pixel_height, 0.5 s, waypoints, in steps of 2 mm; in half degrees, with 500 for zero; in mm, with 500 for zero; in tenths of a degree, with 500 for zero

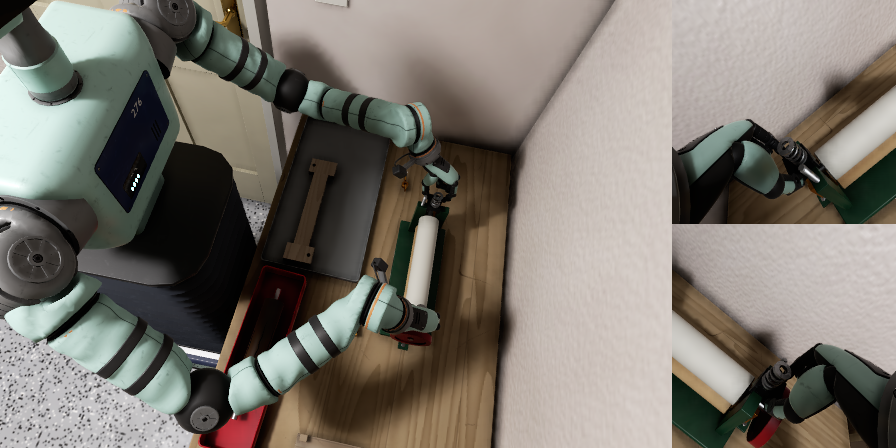R 173 857 212, 4 99 15, 97 0 -24, 15, tips 13 21 104, 12 58 105, 5 38 53. L 238 857 489, -4 99 -15, -98 -1 22, 14, tips 13 -21 104, 13 -58 105, 5 -37 53. Base. Camera 1795, 2 90 44, 100 -2 0

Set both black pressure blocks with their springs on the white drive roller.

R413324455491500502485t502520494i503481494m500500500 L433202455509500497486t502481495i502519494m500500500 B500500500
